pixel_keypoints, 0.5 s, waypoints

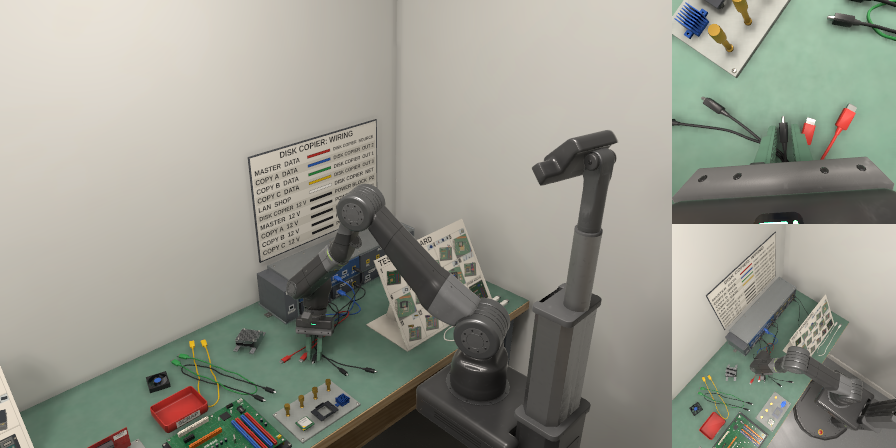R -66 405 1835, -3 99 11, -98 -5 18, 20. Base. Camera 1189, -4 -90 -44

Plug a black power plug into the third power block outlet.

R478634499481692500474690498 B500500500
